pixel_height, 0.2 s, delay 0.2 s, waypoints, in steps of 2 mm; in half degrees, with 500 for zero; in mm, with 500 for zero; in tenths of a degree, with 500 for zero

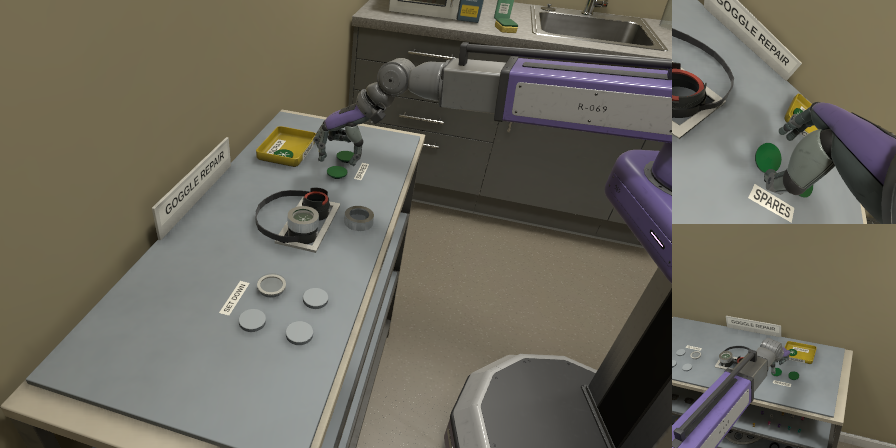R 33 565 1006, 0 100 0, -96 0 29, 56, tips 15 12 122, 24 83 123, 6 83 123, -9 31 79, -18 32 70. Base. Camera 1467, 3 60 80, 100 -5 0

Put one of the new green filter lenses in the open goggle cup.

R336162444500501500501i500500500m500500500r500499498l500500501 B500500500
